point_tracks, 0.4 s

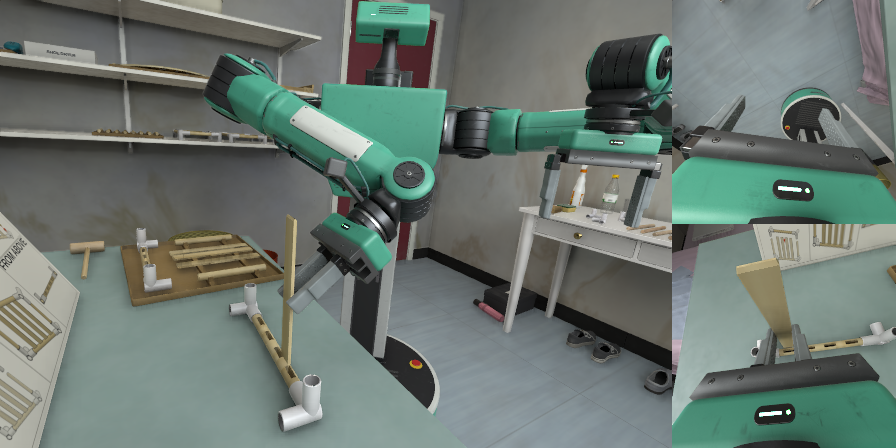R -53 90 442, -73 66 -20, -47 -26 85, 23. L 383 -15 533, -7 97 25, -98 -11 16, 110. Base. Camera 327, 7 -97 -25
0: (360.9, 231.8, 0.466)
1: (299.4, 302.6, 0.423)
2: (286.8, 287.8, 0.460)
10: (608.6, 131.6, 0.503)
11: (541.5, 208.5, 0.544)
12: (635.3, 217.9, 0.523)
base: (0.000, 0.000, 0.000)

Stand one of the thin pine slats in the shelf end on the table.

0: (365.2, 240.2, 0.468)
1: (302.3, 308.9, 0.430)
2: (292.8, 297.5, 0.457)
10: (608.6, 131.7, 0.503)
11: (541.6, 208.6, 0.544)
12: (635.5, 218.0, 0.523)
